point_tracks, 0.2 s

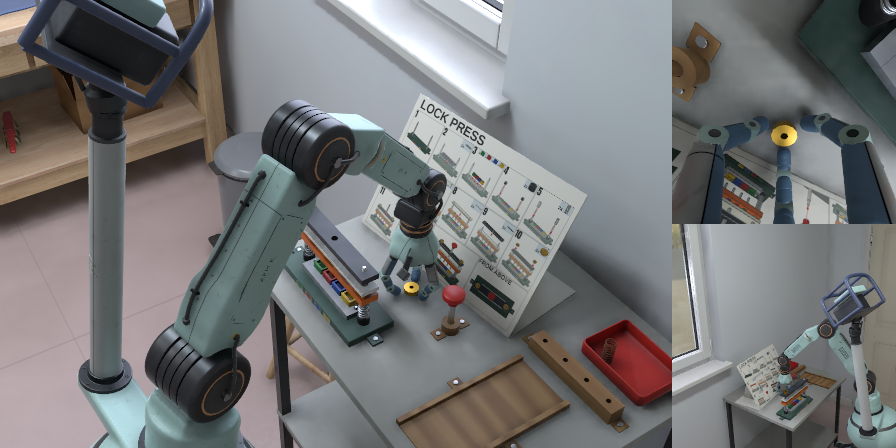R 147 121 1650, 1 76 66, -68 -48 56, 42, tips 0 -28 147, 26 15 146, -26 15 146. Base. Camera 1990, 0 -76 -65
0: (414.0, 239.2, 1.572)
1: (422.7, 293.6, 1.633)
2: (399.2, 277.1, 1.668)
3: (0.000, -0.028, 0.147)
4: (0.026, 0.015, 0.146)
5: (-0.026, 0.015, 0.146)
base: (0.000, 0.000, 0.000)

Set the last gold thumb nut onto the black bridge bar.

0: (414.0, 239.4, 1.572)
1: (421.2, 292.8, 1.635)
2: (400.6, 278.2, 1.666)
3: (0.000, -0.023, 0.147)
4: (0.022, 0.013, 0.146)
5: (-0.022, 0.013, 0.146)
